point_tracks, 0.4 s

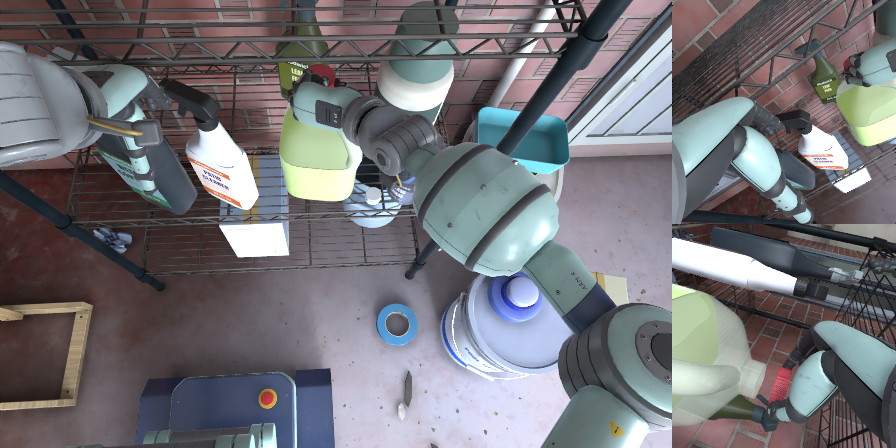R -27 -219 640, -3 -69 73, -100 0 -4, 27, tips 14 17 124, 14 74 125, 6 45 63, -10 43 55. L -217 -99 484, -4 39 92, 6 92 -38, 96, tips 15 12 123, 21 -106 124, 4 -106 125, -13 -107 122. Camera 793, 4 -39 -92
0: (317.5, 122.8, 0.553)
1: (332.6, 84.6, 0.641)
2: (302.9, 84.1, 0.640)
3: (0.014, 0.017, 0.124)
4: (0.014, 0.074, 0.125)
5: (0.006, 0.045, 0.063)
6: (-0.010, 0.043, 0.055)
10: (104.0, 65.8, 0.373)
11: (147.4, 183.5, 0.461)
12: (158.5, 101.4, 0.506)
13: (0.015, 0.012, 0.123)
14: (0.021, -0.106, 0.124)
15: (0.004, -0.106, 0.125)
16: (-0.013, -0.107, 0.122)

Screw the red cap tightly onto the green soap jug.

0: (331.2, 122.3, 0.555)
1: (328.4, 83.4, 0.643)
2: (308.3, 85.7, 0.640)
3: (0.016, 0.047, 0.116)
4: (0.018, 0.046, 0.117)
5: (0.006, 0.044, 0.063)
10: (104.0, 66.2, 0.373)
11: (147.3, 183.7, 0.462)
12: (158.4, 101.7, 0.506)
